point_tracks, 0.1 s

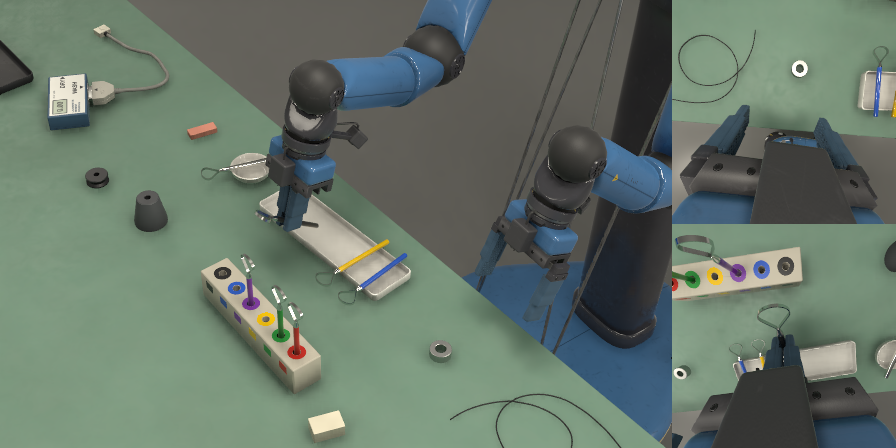R -69 -7 1640, -19 81 56, -65 -53 55, 7. L 243 91 1553, -32 82 47, -55 -57 61, 94. Camera 1227, 0 -73 -68
0: (302.5, 149.6, 1.573)
1: (294.0, 222.7, 1.633)
2: (282.8, 213.2, 1.648)
10: (543.8, 217.9, 1.496)
11: (482.6, 264.2, 1.588)
12: (535.5, 313.4, 1.518)

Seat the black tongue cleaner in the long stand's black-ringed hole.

0: (297.0, 146.2, 1.571)
1: (277.1, 220.8, 1.620)
2: (268.8, 213.5, 1.631)
10: (543.7, 217.9, 1.496)
11: (482.6, 264.3, 1.588)
12: (535.5, 313.4, 1.518)
